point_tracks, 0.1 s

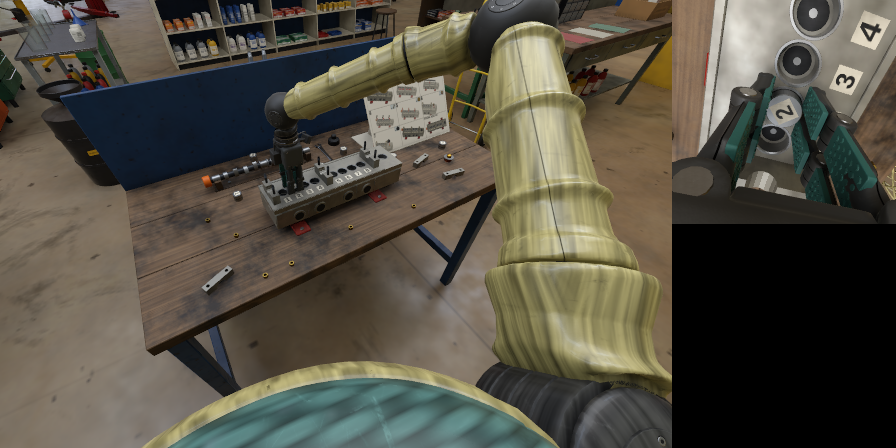R -133 -124 874, -1 67 74, 52 64 -57, 27. Base. Camera 671, 0 -68 -73
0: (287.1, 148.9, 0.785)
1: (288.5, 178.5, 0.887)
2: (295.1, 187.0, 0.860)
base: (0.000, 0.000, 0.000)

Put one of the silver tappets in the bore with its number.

0: (287.2, 149.1, 0.785)
1: (287.9, 177.8, 0.890)
2: (295.9, 188.2, 0.857)
